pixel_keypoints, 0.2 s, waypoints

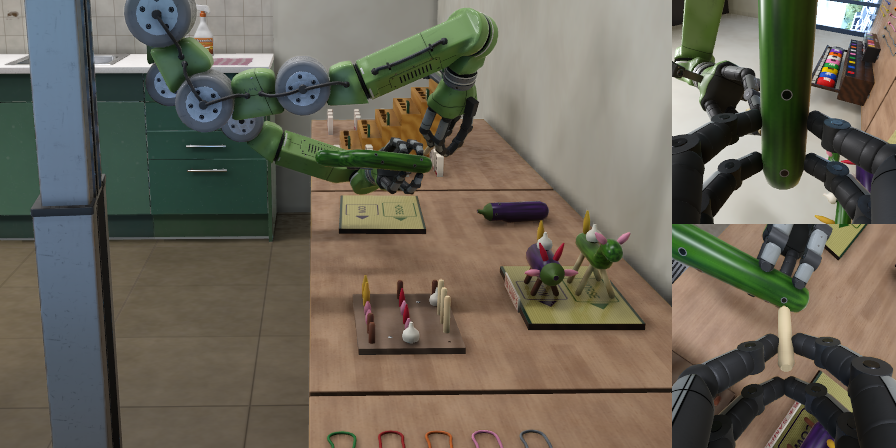R 204 -154 1860, -12 71 69, 76 -38 52, 6, tips 18 -9 147, 18 12 147, -18 5 146, -18 -6 146. L 151 -121 1948, 34 -4 -94, -6 100 -6, 28, tips 18 22 146, 18 -22 146, -18 -22 146, -18 22 146. Base. Camera 646, 0 -96 -27

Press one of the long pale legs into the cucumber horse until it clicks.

R616308502599385503607380501t500513495i500480491m500486493r500514493 L550417500572421500574397500t500475489i500532486m500532486r500466483 B500500500
